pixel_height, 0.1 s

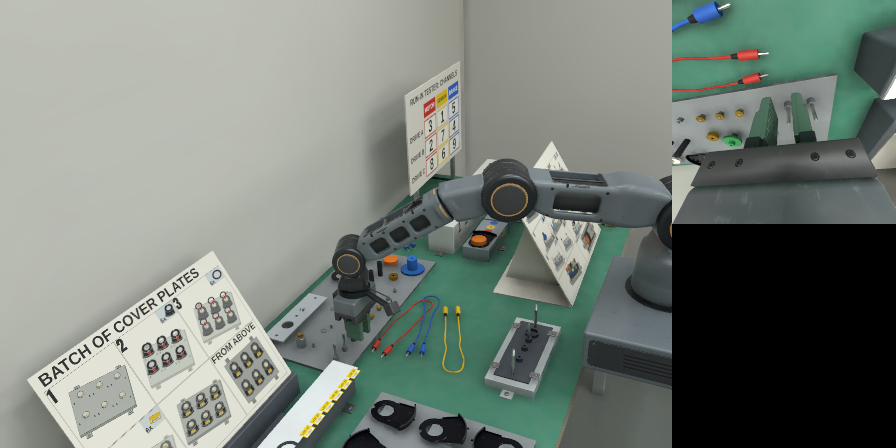R -35 801 1102, -1 100 0, -51 0 -86, 21. Base. Camera 878, -5 44 90, 99 11 0

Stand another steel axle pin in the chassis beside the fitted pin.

R357329075500500500500 B527500499
